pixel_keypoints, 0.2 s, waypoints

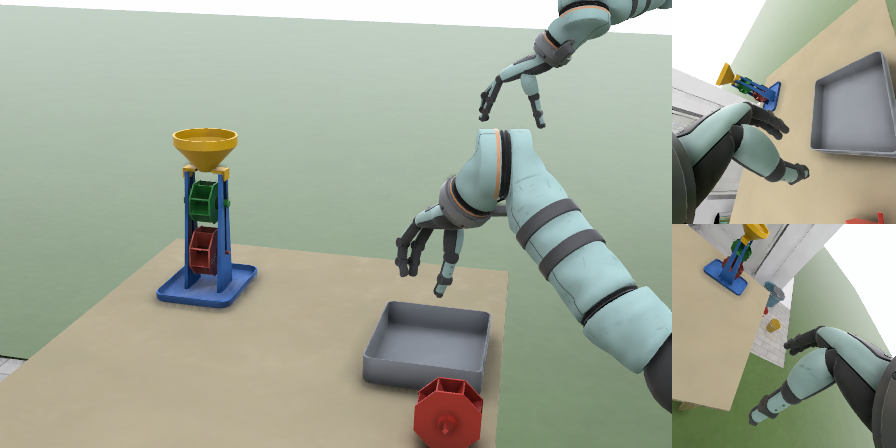R 293 -175 1422, -2 95 31, -85 -18 50, 81, tips 13 -10 103, 18 89 104, 3 90 105. L 112 67 1066, -19 94 28, 50 34 -80, 49, tips 13 -9 105, 18 -71 106, 4 -71 105. Base. Camera 1366, 3 -95 -31

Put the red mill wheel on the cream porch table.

R680234500 L587465492573619488548581496t500502500i500499500m500500500
